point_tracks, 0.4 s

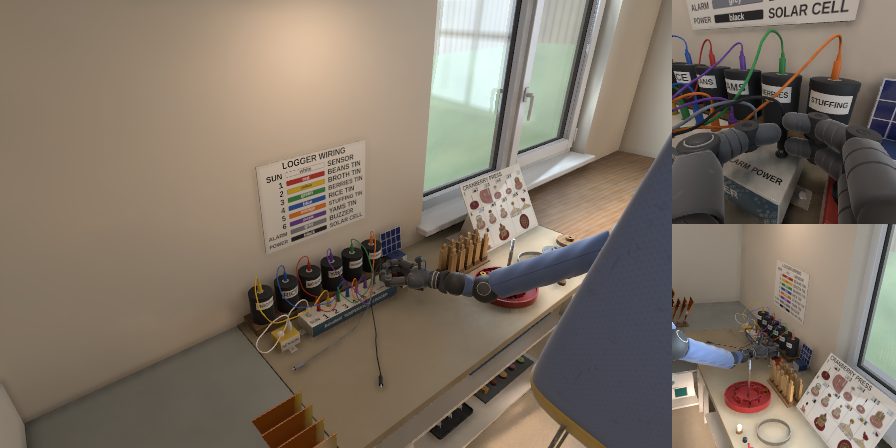R 167 168 1524, -87 -11 47, 48 -40 78, 2, tips 0 -15 160, 15 7 161, -15 12 161. Base. Camera 937, -3 -89 -46
0: (413.4, 275.4, 1.467)
1: (380.2, 271.2, 1.515)
2: (382.6, 268.2, 1.532)
3: (0.000, -0.015, 0.160)
4: (0.015, 0.007, 0.161)
5: (-0.015, 0.012, 0.161)
base: (0.000, 0.000, 0.000)

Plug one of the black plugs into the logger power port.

0: (413.5, 277.6, 1.470)
1: (380.5, 273.0, 1.518)
2: (382.6, 270.3, 1.534)
3: (0.000, 0.005, 0.146)
4: (0.015, -0.009, 0.151)
5: (-0.015, -0.005, 0.151)
